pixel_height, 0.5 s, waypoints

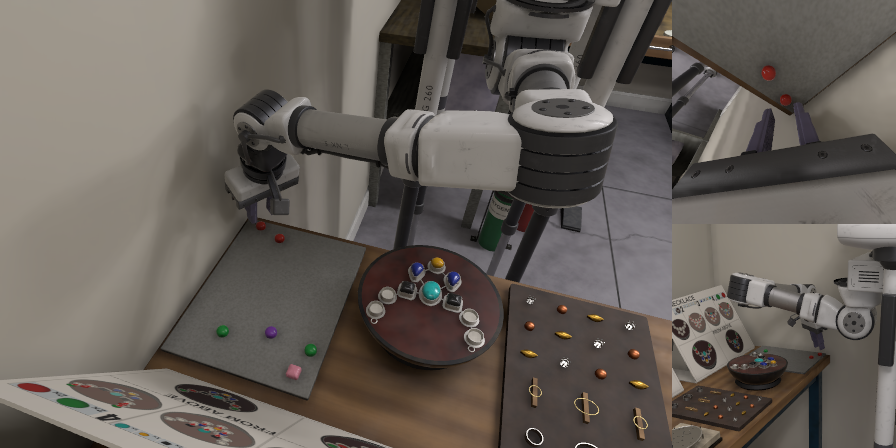R -129 538 569, -15 97 21, -81 1 -59, 28. Camera 590, 1 71 71, 100 -1 0

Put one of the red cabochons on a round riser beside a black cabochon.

R259217031501497502500
